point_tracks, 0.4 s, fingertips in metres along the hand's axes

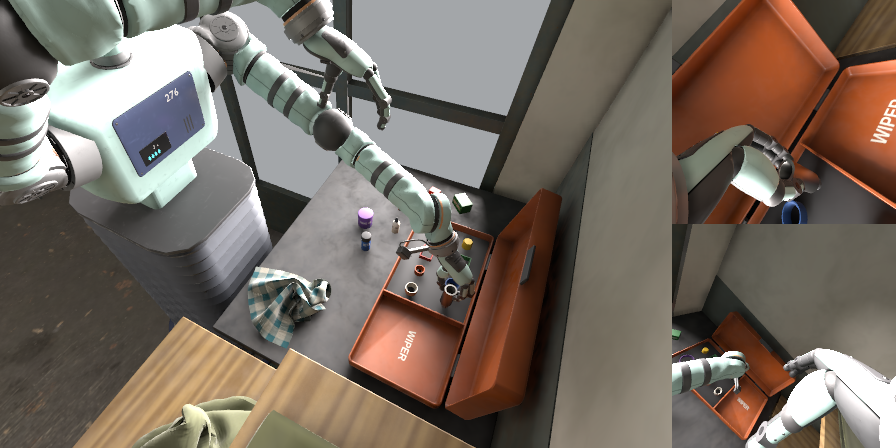R 23 -165 525, 3 64 77, 88 34 -32, 81, tips 13 -10 103, 18 89 104, 3 90 105. L 251 148 794, 4 64 77, -73 -51 45, 20, tips 14 -22 104, 18 -55 105, 4 -55 105. Base. Camera 1527, -3 -64 -77
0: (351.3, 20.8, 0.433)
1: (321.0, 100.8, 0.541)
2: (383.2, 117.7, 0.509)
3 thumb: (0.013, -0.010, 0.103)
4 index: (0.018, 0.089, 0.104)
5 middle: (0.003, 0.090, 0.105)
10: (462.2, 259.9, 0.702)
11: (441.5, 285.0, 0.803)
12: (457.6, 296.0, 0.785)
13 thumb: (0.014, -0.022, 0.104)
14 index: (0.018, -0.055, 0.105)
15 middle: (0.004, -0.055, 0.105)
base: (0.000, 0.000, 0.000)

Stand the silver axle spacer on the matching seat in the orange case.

0: (351.1, 20.7, 0.433)
1: (320.8, 100.8, 0.541)
2: (383.0, 117.7, 0.509)
10: (460.9, 263.1, 0.710)
11: (443.4, 289.5, 0.808)
12: (453.6, 296.4, 0.796)
13 thumb: (0.014, -0.032, 0.102)
14 index: (0.017, -0.048, 0.104)
15 middle: (0.003, -0.052, 0.104)
